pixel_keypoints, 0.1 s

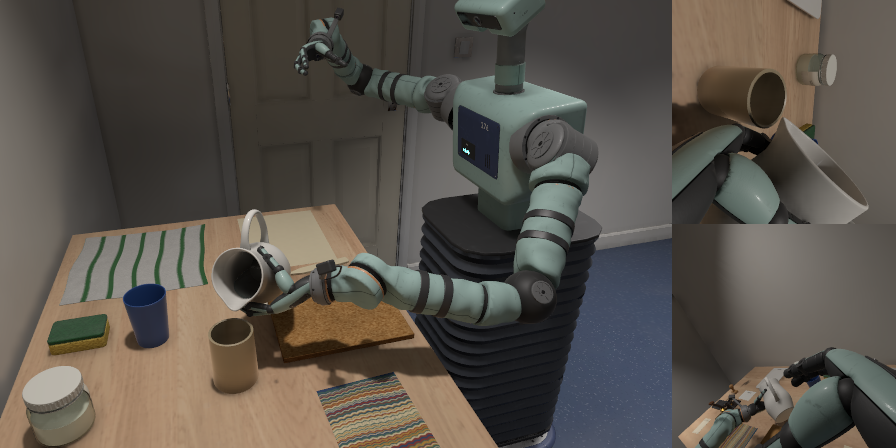R -26 -358 1144, 48 65 -58, -86 23 -45, 81, tips 13 -10 103, 18 89 104, 3 90 105. L -149 89 858, -84 -50 24, 49 -87 -10, 81, tips 12 10 103, 17 -86 105, 3 -88 105. Camera 624, 0 -89 -45

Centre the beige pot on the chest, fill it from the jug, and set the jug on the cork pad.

R464228500 L470632500424543500401609499t504457501i499526502m501525499
